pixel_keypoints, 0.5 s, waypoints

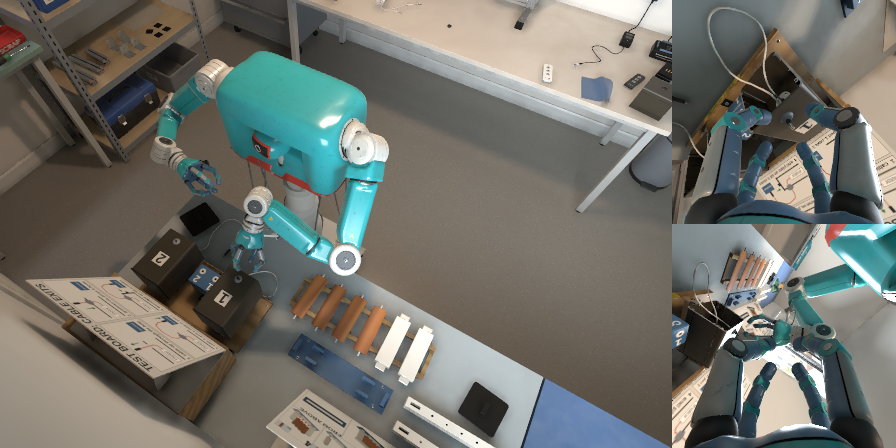R -387 -115 1297, 80 57 -19, 2 -34 -94, 30, tips 0 -21 123, 22 0 123, 0 22 123, -21 0 123. L -273 116 1243, -28 83 48, 85 44 -27, 54, tips 0 39 124, 27 0 124, 0 -29 124, -30 0 124. Base. Camera 1337, 2 -53 -85

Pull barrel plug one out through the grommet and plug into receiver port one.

R349412500378447497374440504i500500500m500500500r500500500 L400525449409569481397558474t500484497i486500496m500516496r516500496 B500500500
